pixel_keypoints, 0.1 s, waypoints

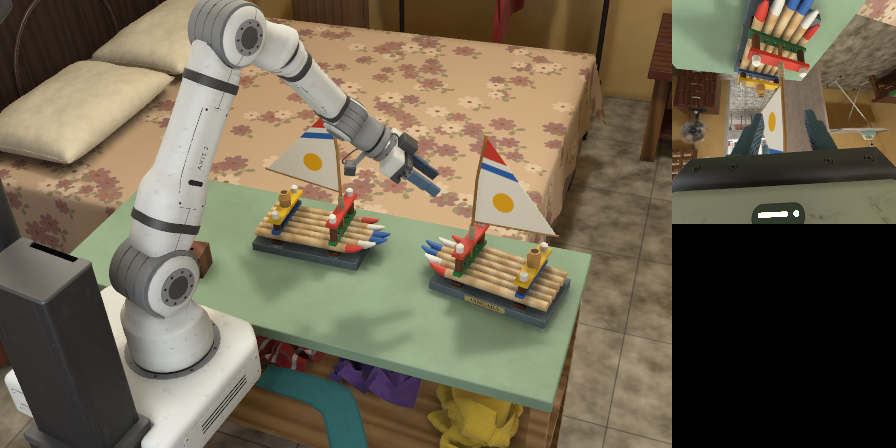R 193 -86 1615, 78 52 34, 4 -60 80, 50. Camera 1154, -6 -80 -59

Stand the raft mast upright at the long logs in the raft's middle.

done
